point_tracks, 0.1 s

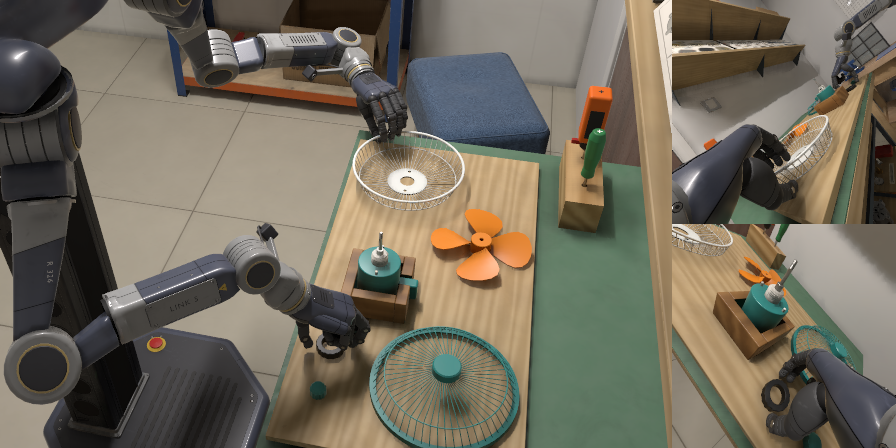R -10 186 1271, -1 72 69, 99 -9 10, 54, tips 15 13 124, 23 82 126, 6 82 125, -10 40 66, -22 39 60. L 95 -184 1634, 27 96 11, -32 -1 95, 28, tips 15 -25 124, 21 -68 126, 4 -69 125, -12 -69 122, -28 -71 109. Base. Camera 1052, 0 -72 -69
0: (328.7, 288.5, 1.188)
1: (305.9, 340.3, 1.267)
2: (351.4, 335.4, 1.275)
3: (0.015, 0.013, 0.124)
4: (0.023, 0.082, 0.126)
5: (0.006, 0.082, 0.125)
6: (-0.010, 0.040, 0.066)
7: (-0.022, 0.039, 0.060)
10: (365.4, 78.6, 1.621)
11: (376.5, 135.9, 1.657)
12: (385.3, 133.7, 1.611)
13: (0.015, -0.025, 0.124)
14: (0.021, -0.068, 0.126)
15: (0.004, -0.069, 0.125)
16: (-0.012, -0.069, 0.122)
17: (-0.028, -0.071, 0.109)
base: (0.000, 0.000, 0.000)

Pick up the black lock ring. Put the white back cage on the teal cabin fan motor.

0: (328.6, 292.5, 1.195)
1: (311.8, 343.1, 1.275)
2: (345.6, 339.5, 1.281)
3: (0.015, 0.021, 0.124)
4: (0.023, 0.074, 0.125)
5: (0.006, 0.075, 0.125)
7: (-0.021, 0.039, 0.059)
10: (366.4, 84.3, 1.626)
11: (378.4, 141.2, 1.658)
12: (385.7, 139.5, 1.620)
13: (0.015, -0.030, 0.124)
14: (0.021, -0.063, 0.126)
15: (0.004, -0.064, 0.125)
16: (-0.012, -0.064, 0.122)
17: (-0.028, -0.066, 0.109)
